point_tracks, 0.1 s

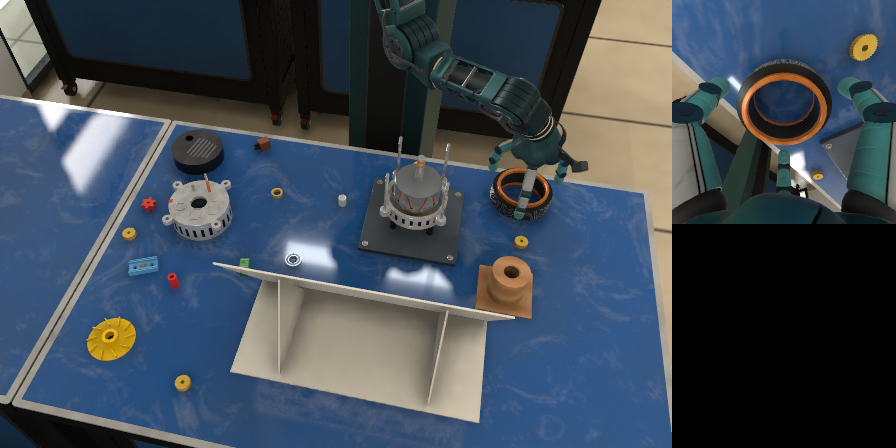R 380 -79 1254, 1 63 78, -97 18 -13, 134, tips 0 -76 153, 65 38 152, -65 38 153. Base. Camera 981, -1 -63 -78
0: (537.5, 140.6, 1.160)
1: (558.3, 177.4, 1.264)
2: (487.0, 190.4, 1.244)
3: (0.000, -0.076, 0.153)
4: (0.065, 0.038, 0.152)
5: (-0.065, 0.038, 0.153)
base: (0.000, 0.000, 0.000)

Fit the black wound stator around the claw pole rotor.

0: (535.4, 146.5, 1.173)
1: (556.4, 182.5, 1.276)
2: (485.5, 195.6, 1.256)
3: (0.000, -0.076, 0.152)
4: (0.066, 0.038, 0.153)
5: (-0.066, 0.038, 0.153)
